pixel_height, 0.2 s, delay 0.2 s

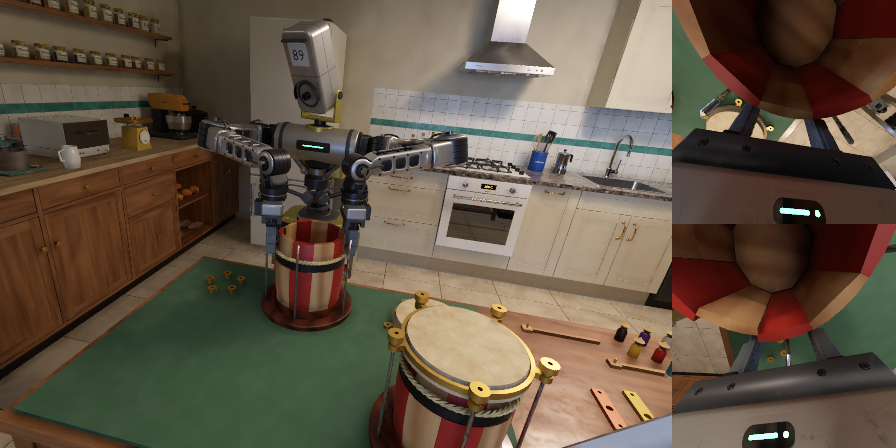R -131 384 829, -1 100 0, 10 0 -100, 60. L 67 385 849, 1 100 0, -12 0 99, 60. Base. Camera 572, 3 36 93, 100 -8 0

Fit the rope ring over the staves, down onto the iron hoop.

R270235207500499499507 L351234218500501501508 B500500500
